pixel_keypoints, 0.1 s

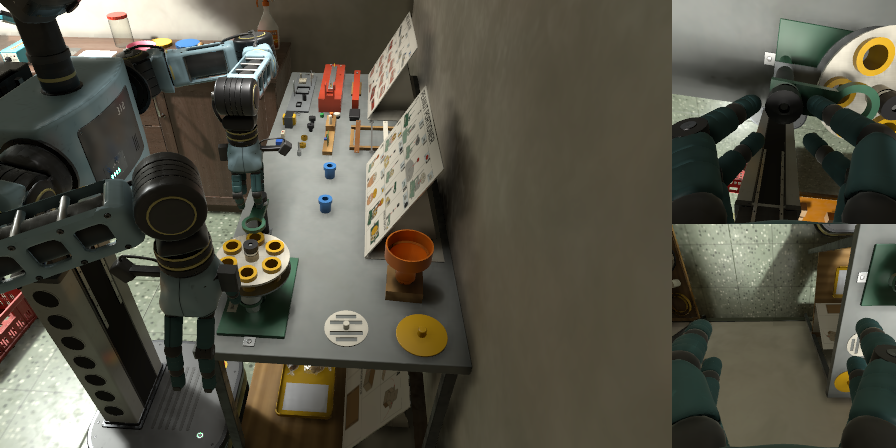R -164 142 585, 0 77 64, 6 -64 77, 112, tips 19 -66 131, 19 66 131, -19 66 131, -19 -66 131. L -178 -59 955, -1 76 65, 8 65 -76, 36, tips 18 26 131, 19 -26 131, -19 -25 131, -19 25 131. Base. Camera 1631, 0 -77 -64

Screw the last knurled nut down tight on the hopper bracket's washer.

Rt500500500i500500500m500500500r500500500 L410386490423470498410453483t500500500i500499500m500500500r500500500 B500500500
